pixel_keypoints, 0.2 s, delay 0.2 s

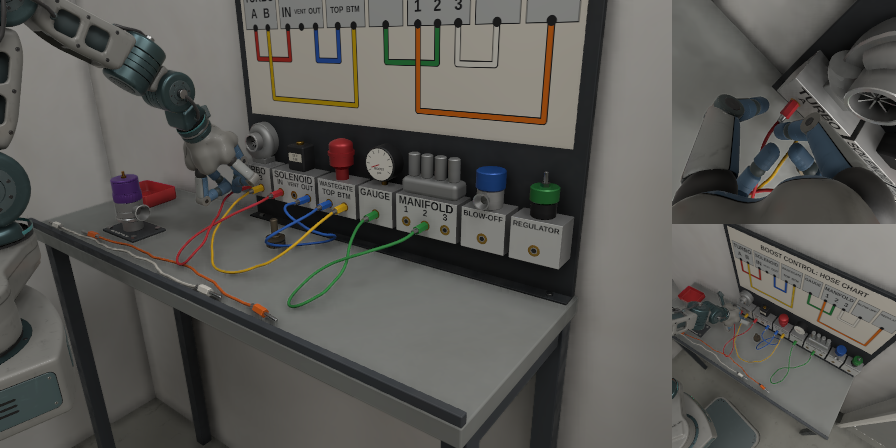R -201 -74 1162, 34 60 73, 78 25 -57, 41, tips 0 -40 161, -5 0 148, 0 20 124, -21 0 124. Base. Camera 431, -5 -93 -36

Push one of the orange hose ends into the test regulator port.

R371381495391438494409447497t500506497i505500503m500501501r500500500 B500500500
